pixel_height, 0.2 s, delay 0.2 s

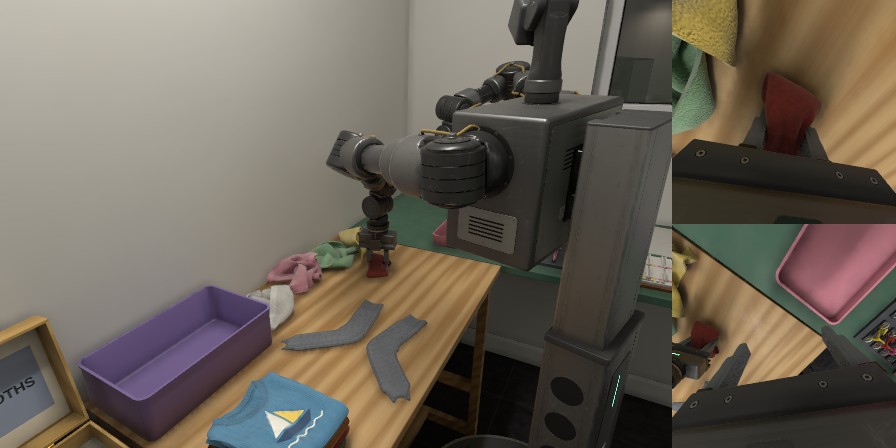R 338 470 1347, 0 100 0, 96 0 28, 100. L 107 650 1245, 0 100 0, 96 0 -29, 38. Base. Camera 662, -2 37 93, 100 4 0

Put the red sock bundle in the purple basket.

L377266012500500500494
